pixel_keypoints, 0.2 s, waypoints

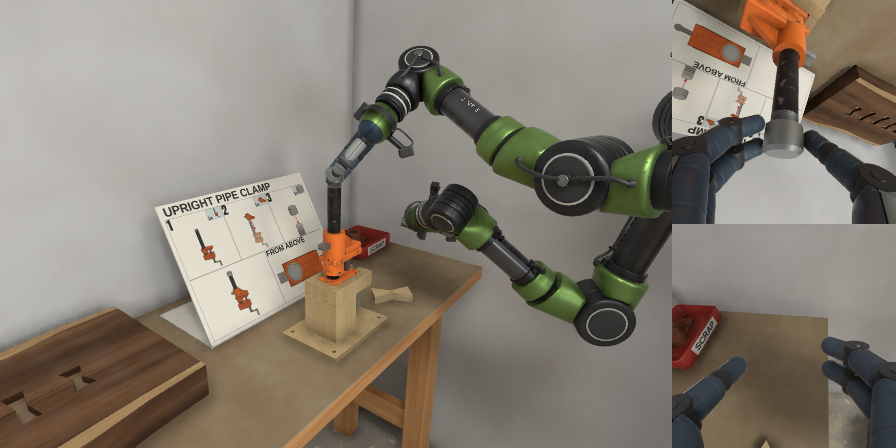R 235 16 1068, 34 25 91, 91 16 -38, 66, tips 0 -42 146, 12 41 147, -12 41 147. L 1 -95 818, -61 70 37, -20 32 -93, 32, tips 0 25 146, 12 -25 146, -12 -24 147. Base. Camera 528, 1 -94 -33

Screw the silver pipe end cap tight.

R587489500577504501613513499t500500500i500501500m500501500 L541348501497428504502420498t500494498i500503500m500504499 B500500500
